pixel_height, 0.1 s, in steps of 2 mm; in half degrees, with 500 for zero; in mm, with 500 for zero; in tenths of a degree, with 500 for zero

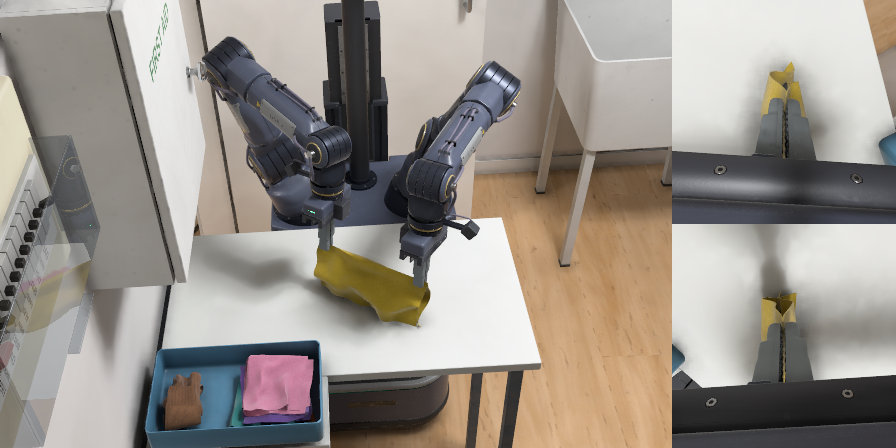R -80 1180 1276, -8 99 -13, 51 15 85, 2. L 104 1181 1163, -8 99 -13, -51 -16 -84, 2. Base. Camera 2169, -3 66 75, 100 5 0

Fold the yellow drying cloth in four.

R330241488493500505498 L423277487493500505498 B500500500
